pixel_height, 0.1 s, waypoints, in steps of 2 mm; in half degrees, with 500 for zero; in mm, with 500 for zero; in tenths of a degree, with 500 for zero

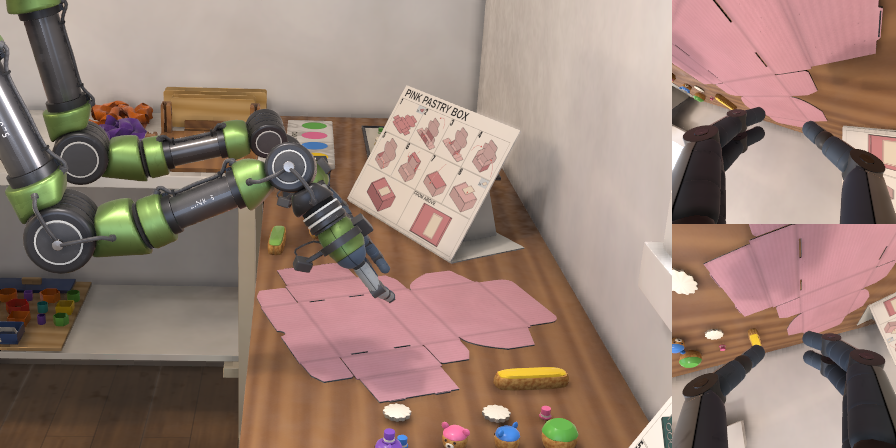R 91 655 1474, 55 74 38, -26 -29 92, 40, tips 0 -29 146, 12 28 147, -12 28 147. L 47 718 1883, 63 65 -41, 27 31 91, 40, tips 0 29 145, 12 -28 147, -12 -28 147. Base. Camera 1690, 1 36 93, 100 -3 0

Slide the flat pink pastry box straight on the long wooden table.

R426296496506496489499t500501500i500500500m500500500 L349255452500500498501t500500499i500500500m500500500 B500501500
